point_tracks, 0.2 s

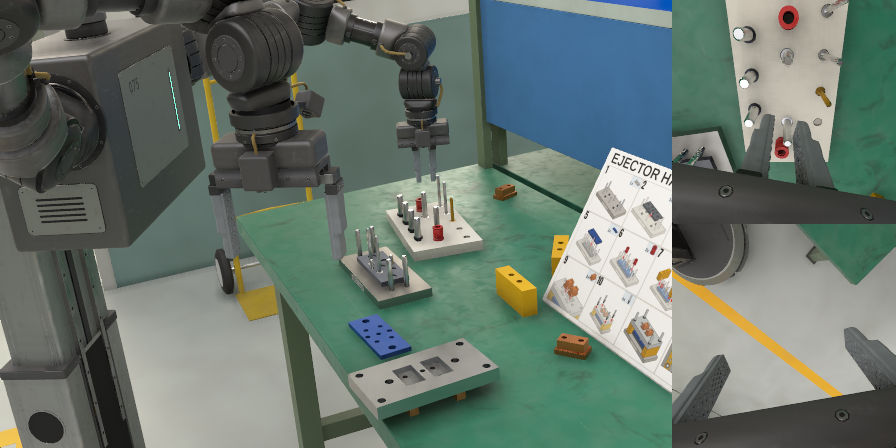R -55 23 929, 12 93 36, 95 0 -31, 110. L 197 -106 1921, 11 93 35, 99 -7 -11, 20. Base. Camera 1568, -11 -93 -36
0: (266.7, 136.0, 0.886)
1: (227.3, 244.3, 0.949)
2: (341.5, 245.2, 0.908)
10: (420.9, 121.6, 1.879)
11: (433.9, 174.0, 1.919)
12: (415.8, 175.4, 1.923)
base: (0.000, 0.000, 0.000)

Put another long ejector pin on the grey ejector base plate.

0: (266.9, 136.5, 0.885)
1: (227.4, 244.7, 0.949)
2: (341.6, 245.8, 0.908)
10: (432.8, 120.0, 1.920)
11: (445.9, 171.2, 1.960)
12: (428.1, 172.5, 1.966)
